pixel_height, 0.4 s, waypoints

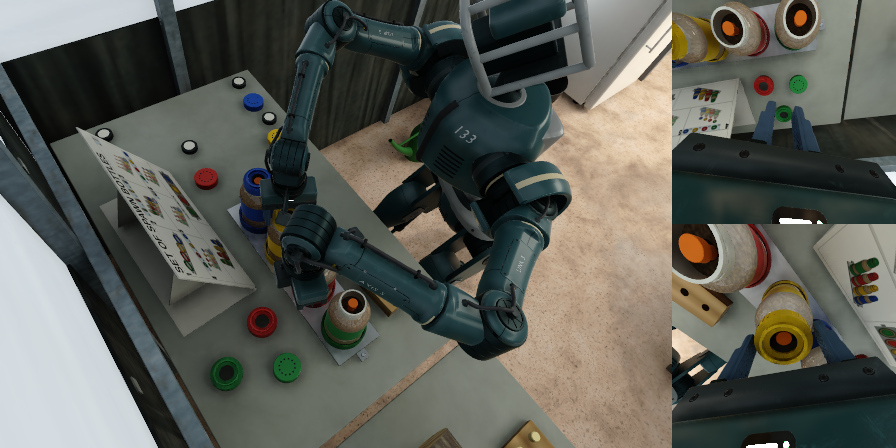R -9 833 517, 1 100 1, -99 1 -16, 76. L 24 714 293, 0 100 0, 29 0 -96, 23. Base. Camera 996, 10 85 52, 99 -12 0

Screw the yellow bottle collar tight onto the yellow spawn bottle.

R287216168500465499500 L300292282 B500500500
